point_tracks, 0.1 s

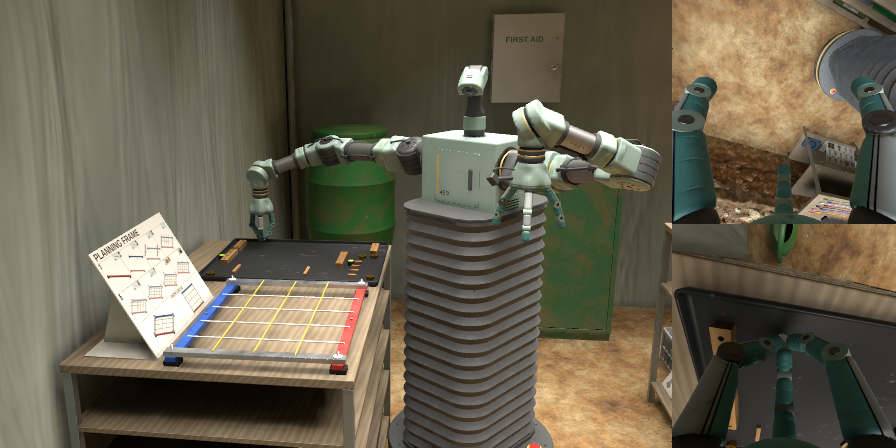R -276 45 2593, 2 97 25, 88 11 -47, 7, tips 0 -11 147, 10 6 147, -10 6 147. L 433 6 1568, 2 97 26, -68 -17 71, 142, tips 0 82 147, 71 -41 147, -71 -41 147. Base. Camera 743, -2 -97 -26
0: (259.8, 203.7, 2.563)
1: (258.4, 234.6, 2.600)
2: (264.3, 235.4, 2.587)
3: (0.000, -0.011, 0.147)
4: (0.010, 0.006, 0.147)
5: (-0.010, 0.006, 0.147)
10: (529.3, 173.4, 1.538)
11: (496.3, 219.5, 1.626)
12: (559.2, 232.2, 1.511)
13: (0.000, 0.082, 0.147)
14: (0.071, -0.041, 0.147)
15: (-0.071, -0.041, 0.147)
base: (0.000, 0.000, 0.000)

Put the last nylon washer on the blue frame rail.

0: (259.5, 193.4, 2.552)
1: (258.9, 224.6, 2.588)
2: (263.3, 225.2, 2.578)
3: (0.000, -0.003, 0.143)
4: (-0.001, 0.000, 0.140)
5: (0.001, 0.000, 0.140)
10: (529.7, 173.5, 1.538)
11: (496.6, 219.5, 1.626)
12: (559.6, 232.3, 1.511)
